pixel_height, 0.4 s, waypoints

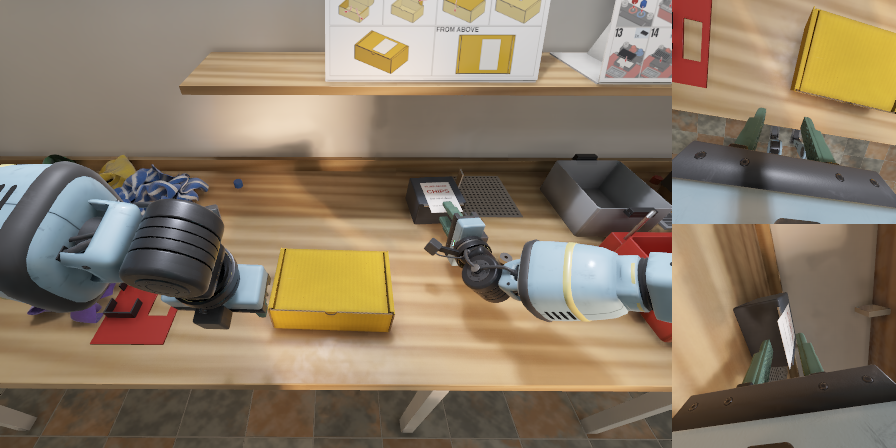R 264 495 521, -8 14 99, -2 -99 14, 34. L -141 410 225, 1 97 25, 100 0 -4, 50. Base. Head 0 46. Camera 571, 0 71 70, 100 0 0

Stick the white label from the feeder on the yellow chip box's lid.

R444210076500500500500 L241307160 B500500500 E500500
